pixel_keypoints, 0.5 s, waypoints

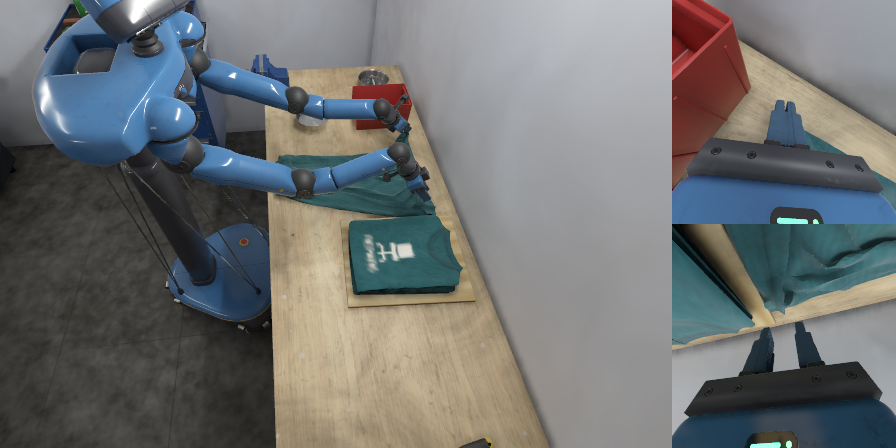R 316 -109 1331, 54 49 69, -1 -81 58, 32. L 300 -404 1592, 59 11 80, 52 71 -48, 2. Base. Camera 1991, 3 -58 -81

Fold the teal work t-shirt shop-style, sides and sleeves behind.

R575428508590462509589449504 L557342500570357502569355498 B500500500
